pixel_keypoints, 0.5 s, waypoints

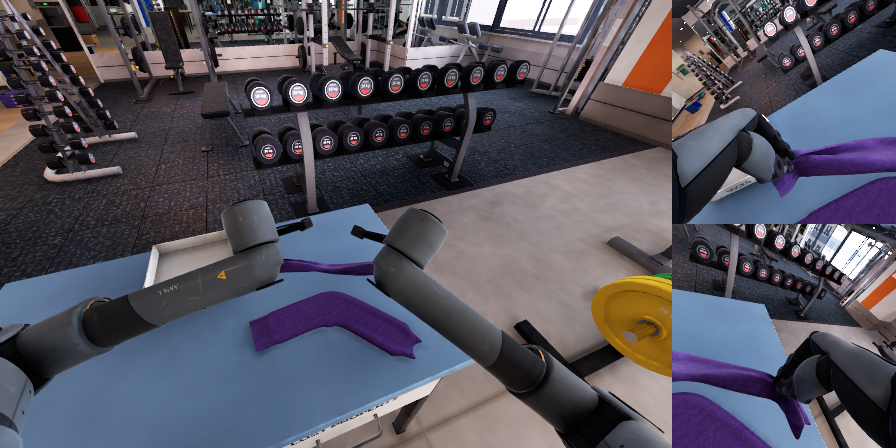R 124 88 608, -12 71 69, 41 -60 69, 0, tips 15 41 124, 23 46 123, 6 54 125, -13 48 121. L -150 78 617, 8 73 67, 44 58 -68, 0, tips 15 -36 124, 24 -49 125, 6 -50 124, -13 -47 121. Base. Camera 1402, 0 -75 -66

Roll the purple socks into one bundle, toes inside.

R568500498551562494554550502t508537480i499484491m500487494r500500500 L421491499436553499434544499t507463481i498521489m500510495r500500500
